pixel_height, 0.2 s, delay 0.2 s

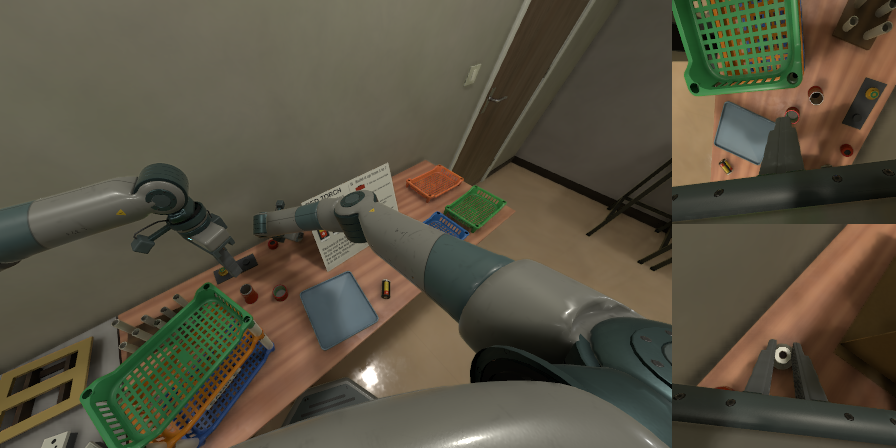R -162 746 600, 23 82 53, 92 0 -40, 24. L -256 506 287, 16 99 -5, -84 16 51, 0. Base. Camera 776, 0 75 66, 100 0 0

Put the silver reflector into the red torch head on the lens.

R295228072496492500477 L234269270500500500500 B500500500
